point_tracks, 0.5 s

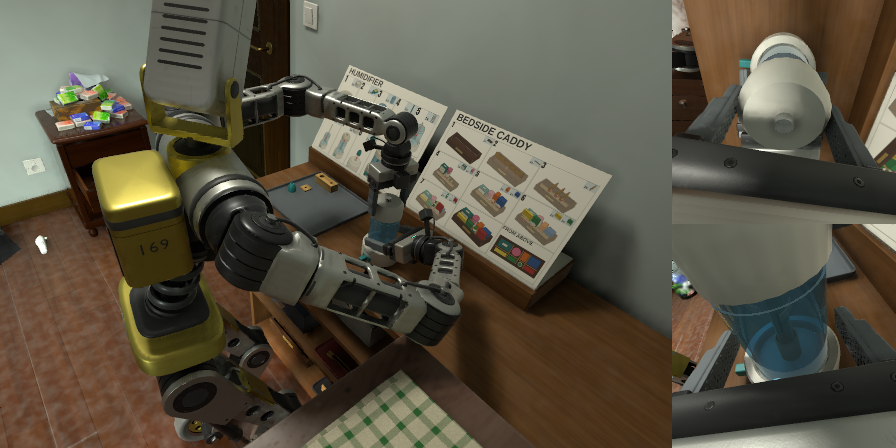R 125 28 1109, -62 -23 75, 77 -34 53, 95. L 128 -45 1058, -6 79 61, 88 -24 41, 80. Base. Camera 759, 6 -79 -60
0: (417.9, 246.2, 1.019)
1: (366.6, 241.9, 1.079)
2: (398.0, 226.3, 1.140)
10: (393.6, 162.7, 0.985)
11: (402.8, 200.4, 1.078)
12: (369.5, 209.6, 1.037)
base: (0.000, 0.000, 0.000)

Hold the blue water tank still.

0: (418.5, 246.5, 1.020)
1: (370.6, 240.2, 1.085)
2: (394.9, 227.8, 1.133)
10: (393.5, 164.1, 0.986)
11: (401.8, 201.9, 1.079)
12: (370.5, 210.5, 1.040)
